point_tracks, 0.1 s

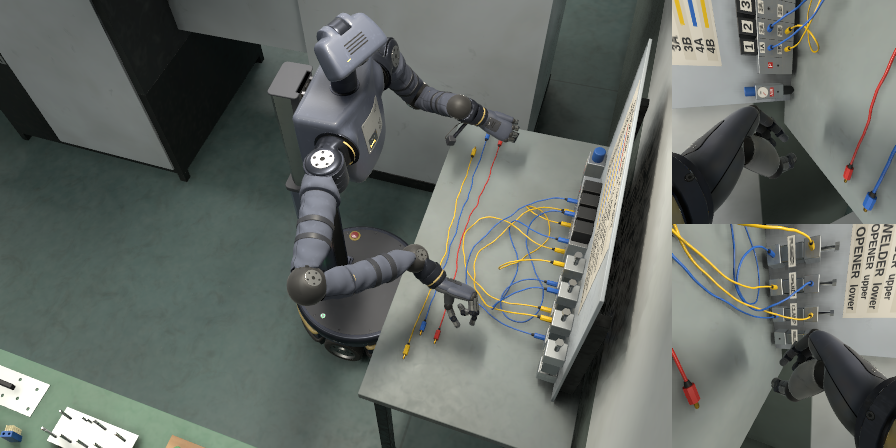R 336 256 1691, 17 96 21, 98 -15 -9, 12, tips 15 28 125, 15 65 126, 7 43 74, -10 40 66, -22 39 60. L 539 -281 2018, 57 -3 82, -70 -55 46, 11, tips 16 -29 124, 15 -66 125, 6 -43 74, -10 -41 65, -21 -39 60. Base. Camera 1689, -11 -56 -82
0: (457.6, 277.3, 1.666)
1: (457.5, 321.5, 1.693)
2: (469.7, 319.8, 1.690)
3: (0.015, 0.028, 0.125)
4: (0.015, 0.065, 0.126)
5: (0.007, 0.043, 0.074)
6: (-0.010, 0.040, 0.066)
7: (-0.022, 0.039, 0.060)
10: (493.3, 129.8, 1.920)
11: (503.6, 130.6, 2.025)
12: (511.7, 135.4, 2.011)
13: (0.016, -0.029, 0.124)
14: (0.015, -0.066, 0.125)
15: (0.006, -0.043, 0.074)
16: (-0.010, -0.041, 0.065)
17: (-0.021, -0.039, 0.060)
base: (0.000, 0.000, 0.000)

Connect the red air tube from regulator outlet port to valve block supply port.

0: (452.1, 274.6, 1.680)
1: (446.3, 318.2, 1.708)
2: (458.5, 318.3, 1.703)
4: (0.015, 0.066, 0.125)
5: (0.006, 0.043, 0.074)
7: (-0.021, 0.039, 0.059)
10: (493.0, 129.6, 1.944)
11: (499.4, 128.8, 2.054)
12: (508.1, 132.6, 2.041)
13: (0.016, -0.028, 0.124)
14: (0.015, -0.066, 0.126)
17: (-0.021, -0.039, 0.059)
